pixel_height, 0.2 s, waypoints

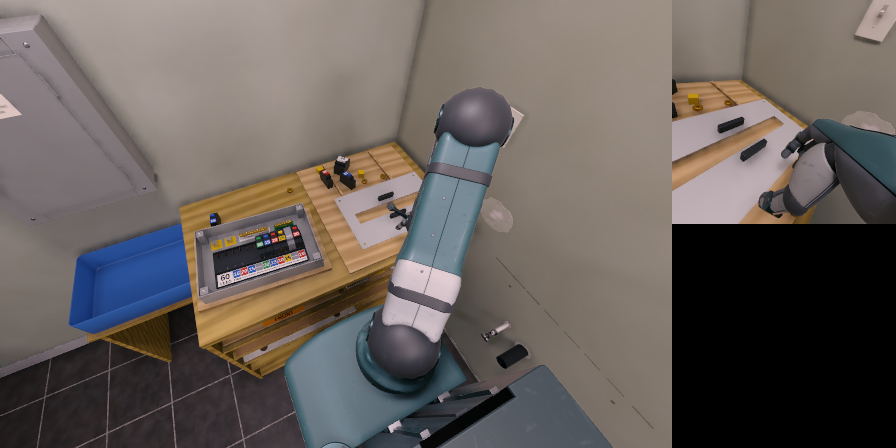R 244 761 567, -26 92 28, 73 -1 68, 36, tips 15 11 124, 15 82 125, 6 43 74. Base. Head -24 54. Camera 870, 0 81 59, 100 0 0

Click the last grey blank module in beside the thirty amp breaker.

R424219107502516501499t500500500i500500500m500500500 B500500500 E500500
